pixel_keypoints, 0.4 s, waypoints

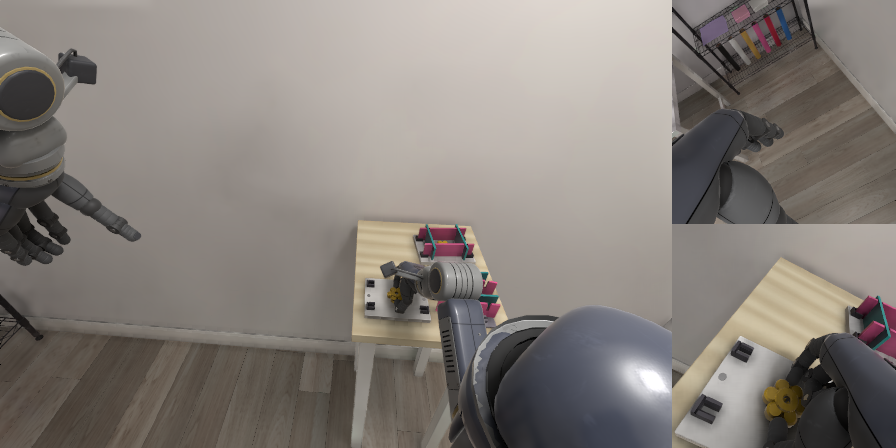R 140 172 745, -26 73 63, 9 -64 77, 21, tips 17 22 107, 17 71 108, 6 45 65, -10 42 57, -21 42 52. L -322 18 419, 22 64 74, 97 -9 -21, 96, tips 15 12 123, 21 -106 124, 4 -106 125, -13 -107 122, -28 -104 102. Base. Camera 608, 0 -79 -62

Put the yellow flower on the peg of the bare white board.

R579561505559619509558601501t500499500i500501500m500500500r500500500l500500499 L168415501294513501224524501 B500500500
